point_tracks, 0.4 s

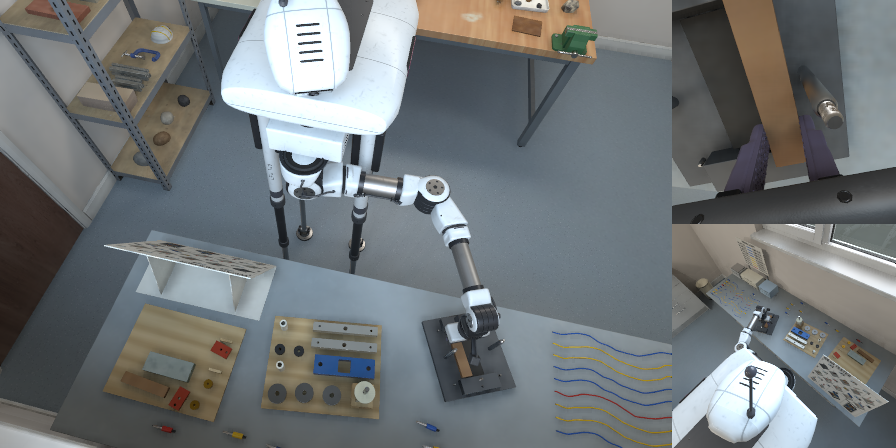R 357 343 1209, -4 48 88, -98 15 -12, 29. Base. Camera 1284, 3 -49 -87
0: (467.8, 327.8, 1.104)
1: (462.4, 336.5, 1.212)
2: (447.0, 339.5, 1.206)
base: (0.000, 0.000, 0.000)

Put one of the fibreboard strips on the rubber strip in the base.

0: (465.4, 327.7, 1.112)
1: (456.6, 339.0, 1.215)
2: (450.3, 340.2, 1.213)
